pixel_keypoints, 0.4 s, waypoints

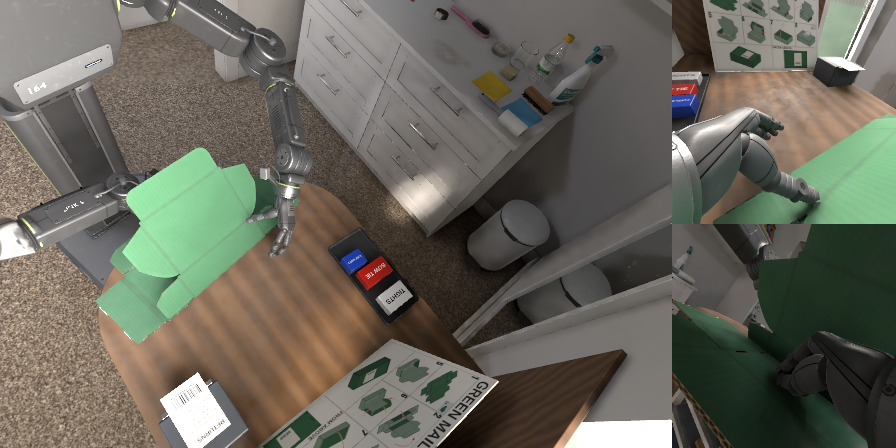R -317 -6 946, 49 47 74, 84 -2 -54, 0, tips 11 40 103, 18 40 105, 3 43 106, -11 42 102, -23 40 92. L -180 32 919, -74 59 32, -57 -81 17, 81, tips 20 11 102, 18 -89 104, 3 -90 106, -11 -90 102, -24 -87 86. Base. Camera 888, 22 -47 -86

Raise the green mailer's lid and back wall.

R336461506372497506377498507t503503499i499495498m501496499r500499499l500500500 L475486498427505483450551506t496496502i500500500m500501500r500500500l500499499 B500500500
